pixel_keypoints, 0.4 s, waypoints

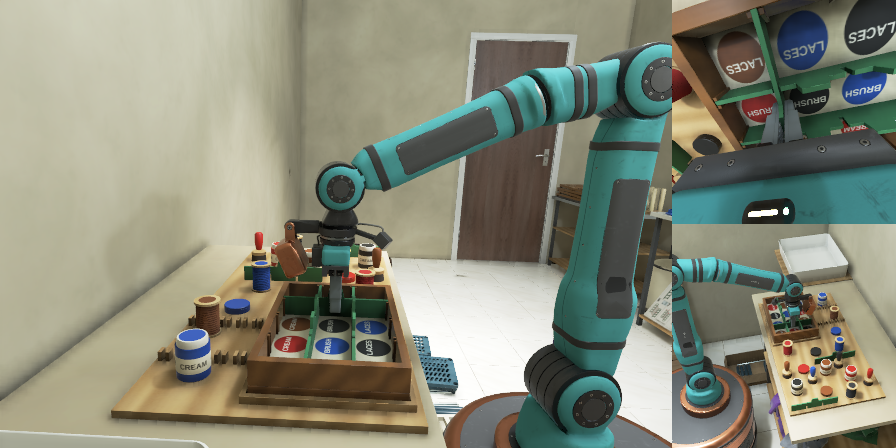R -1 151 769, -3 98 21, -4 21 -98, 4. Camera 366, 3 -98 -21

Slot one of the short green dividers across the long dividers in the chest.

R500528500499617497498623504
